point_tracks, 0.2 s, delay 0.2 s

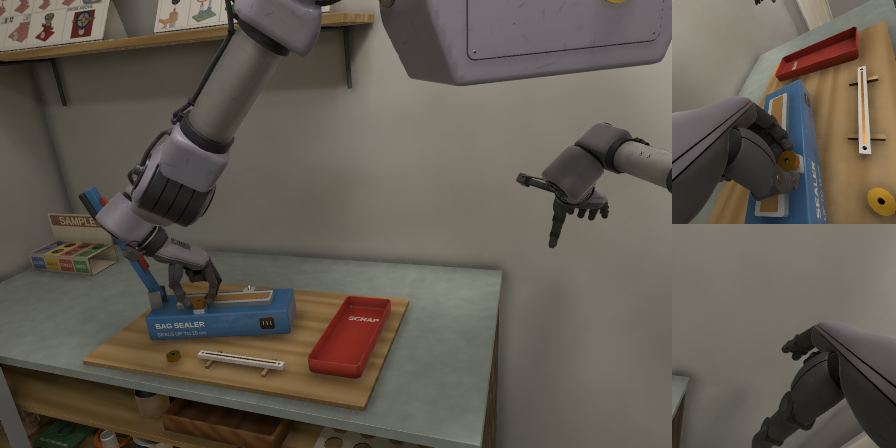R 470 5 1025, 10 76 64, 65 -54 53, 96, tips 15 -12 123, 26 105 124, 5 106 125, -16 106 122, -40 102 103. L -284 155 1029, 9 94 34, -94 19 -27, 26, tips 15 -26 124, 22 -68 125, 5 -67 125, -11 -40 66, -27 -38 59. Base. Camera 570, -9 -94 -34
0: (576.2, 177.2, 0.948)
1: (552.3, 240.9, 0.994)
2: (575.4, 210.4, 1.056)
3: (0.015, -0.012, 0.123)
4: (0.026, 0.105, 0.124)
5: (0.005, 0.106, 0.125)
6: (-0.016, 0.106, 0.122)
7: (-0.040, 0.102, 0.103)
10: (185.4, 244.6, 0.988)
11: (185.4, 301.0, 1.023)
12: (208.1, 295.8, 1.035)
13: (0.015, -0.026, 0.124)
14: (0.022, -0.068, 0.125)
15: (0.005, -0.067, 0.125)
16: (-0.011, -0.040, 0.066)
17: (-0.027, -0.038, 0.059)
base: (0.000, 0.000, 0.000)

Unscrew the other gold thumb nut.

0: (576.3, 177.2, 0.948)
1: (552.3, 240.9, 0.994)
2: (575.5, 210.4, 1.056)
10: (185.2, 244.8, 0.988)
11: (190.1, 300.4, 1.024)
12: (203.1, 296.7, 1.034)
13: (0.016, -0.029, 0.124)
14: (0.022, -0.065, 0.126)
15: (0.005, -0.064, 0.125)
